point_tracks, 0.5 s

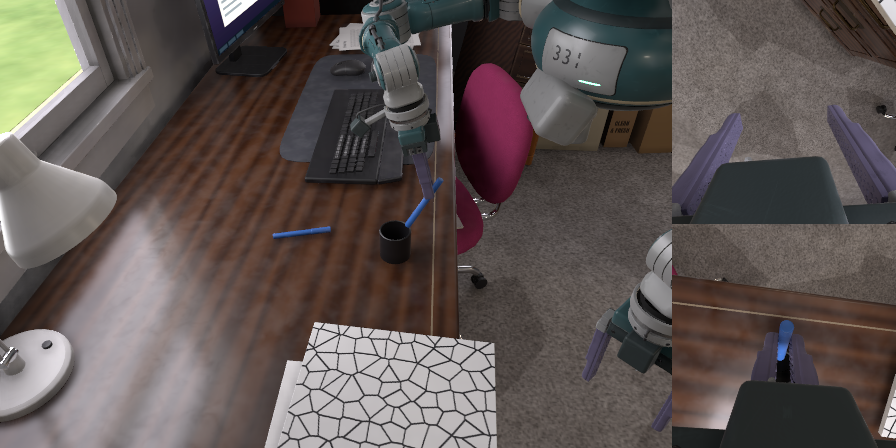R 161 -62 925, 31 75 59, -12 64 -76, 10. L 358 212 656, 7 76 64, -62 -47 63, 80. Camera 1486, -7 -76 -64
0: (411.8, 128.9, 0.854)
1: (427.0, 182.4, 0.936)
2: (427.3, 192.7, 0.913)
10: (654.1, 332.5, 0.579)
11: (586.5, 367.6, 0.687)
12: (664.2, 422.0, 0.625)

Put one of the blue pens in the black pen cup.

0: (404.6, 139.2, 0.870)
1: (420.1, 192.7, 0.947)
2: (420.2, 199.5, 0.932)
10: (653.9, 332.4, 0.579)
11: (586.4, 367.6, 0.687)
12: (664.1, 422.0, 0.624)
